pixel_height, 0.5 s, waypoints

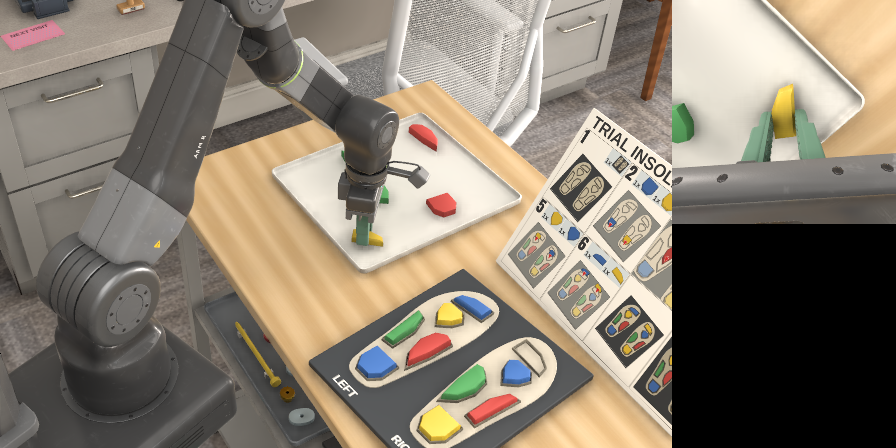R 57 1080 1154, 0 100 0, -21 0 -98, 22. Base. Camera 1102, 1 68 74, 100 -1 0

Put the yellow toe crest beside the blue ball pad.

R366219053500501500478 B500500500
